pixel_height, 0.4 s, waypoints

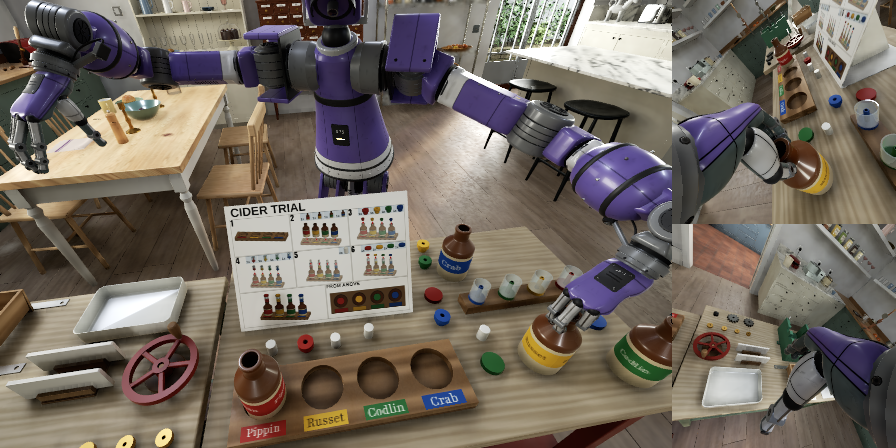R -518 233 537, 0 100 0, -36 0 -93, 96, tips 15 -12 123, 21 106 124, 4 106 125, -13 107 122. L 414 500 328, 0 100 0, 92 0 38, 29, tips 16 -26 124, 24 -69 125, 5 -70 125, -10 -40 63. Base. Camera 643, -2 62 78, 100 4 0

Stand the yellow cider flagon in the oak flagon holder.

R071152409t500500500 L569311165500500500484t505454477i497525491m500524489r500500496 B500500500
